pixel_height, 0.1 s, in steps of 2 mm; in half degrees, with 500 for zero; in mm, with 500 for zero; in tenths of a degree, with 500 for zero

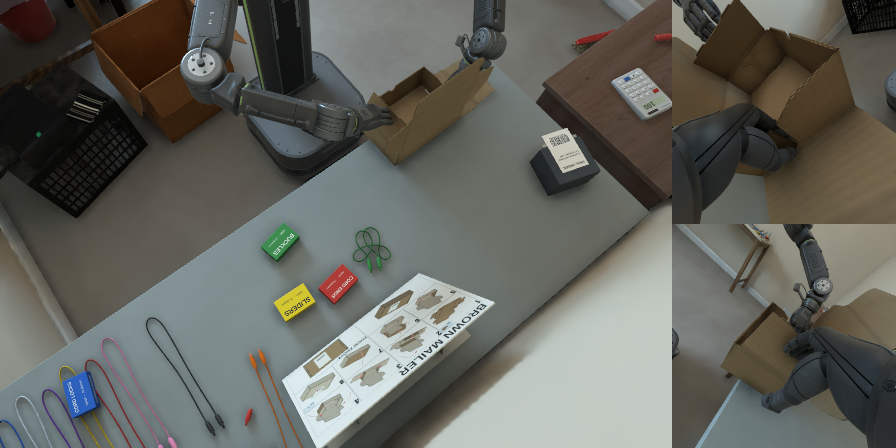R 92 1040 630, 13 99 10, 80 -17 58, 65, tips 13 7 105, 17 83 104, 3 86 105, -10 89 102, -24 88 85. L 320 1145 770, 3 100 -4, 77 0 64, 0, tips 15 -35 103, 17 -46 104, 3 -47 103, -11 -48 101, -24 -46 92. Base. Camera 1939, 1 94 33, 100 -1 0

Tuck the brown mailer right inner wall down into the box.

R374122447490500514480t501503500i500495502m500497500r500500500l500499501 L442104393500500500500t501484494i500508497m500501499r500500500l500501500 B500500500
